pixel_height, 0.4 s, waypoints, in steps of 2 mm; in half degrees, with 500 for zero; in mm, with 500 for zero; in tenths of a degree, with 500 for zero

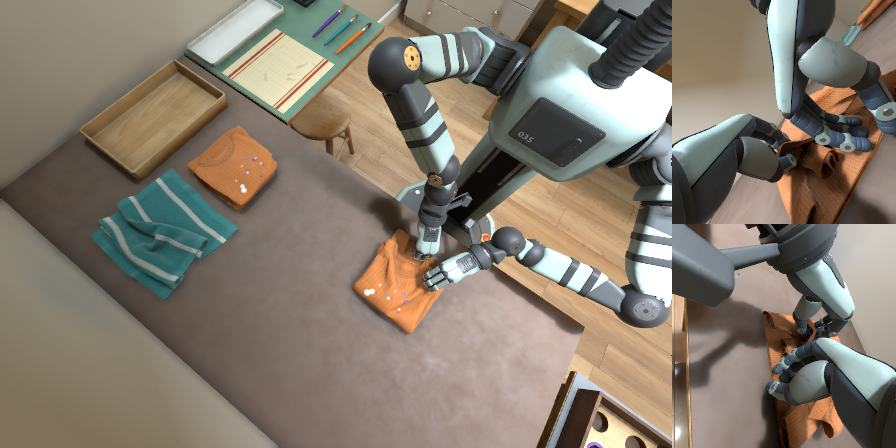R 287 821 263, 0 99 11, -3 11 -99, 10, tips 13 28 104, 18 51 105, 3 50 105, -11 51 102. L 290 800 175, -46 86 -23, 76 51 40, 4, tips 14 -37 100, 18 -52 103, 4 -55 104, -11 -56 103. Base. Camera 1616, 6 93 37, 100 -7 0

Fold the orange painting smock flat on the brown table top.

R421247395501500500504t500500500i500503501m500505501r500502501 L428278408500500500496t500493498i499508499m500506500r500506500 B500500500
